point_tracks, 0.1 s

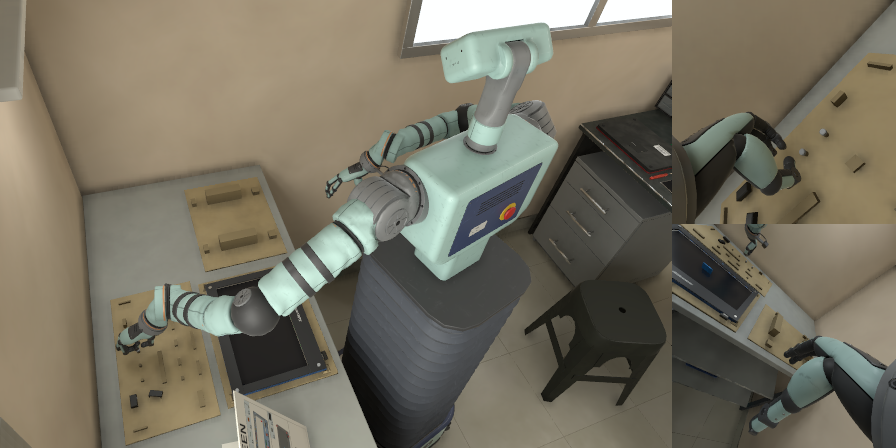R 28 -85 1460, -12 67 73, -99 -3 -14, 81, tips 13 -10 103, 18 89 104, 3 89 106. L -482 305 1225, -8 67 74, 93 -22 30, 6, tips 15 -26 91, 15 -53 91, 5 -36 62. Base. Camera 2005, 9 -67 -73
0: (350.7, 162.5, 1.372)
1: (361.8, 194.5, 1.467)
2: (327.6, 193.2, 1.453)
3: (0.013, -0.010, 0.103)
4: (0.018, 0.089, 0.104)
5: (0.003, 0.089, 0.106)
10: (126.7, 322.2, 1.137)
11: (143.2, 346.5, 1.229)
12: (132.2, 349.5, 1.222)
13: (0.015, -0.026, 0.091)
14: (0.015, -0.053, 0.091)
15: (0.005, -0.036, 0.062)
base: (0.000, 0.000, 0.000)

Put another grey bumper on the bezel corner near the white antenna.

0: (350.8, 162.5, 1.372)
1: (361.8, 194.6, 1.467)
2: (327.7, 193.2, 1.453)
5: (0.004, 0.089, 0.106)
10: (124.5, 323.6, 1.141)
11: (140.8, 347.8, 1.233)
12: (129.8, 350.8, 1.226)
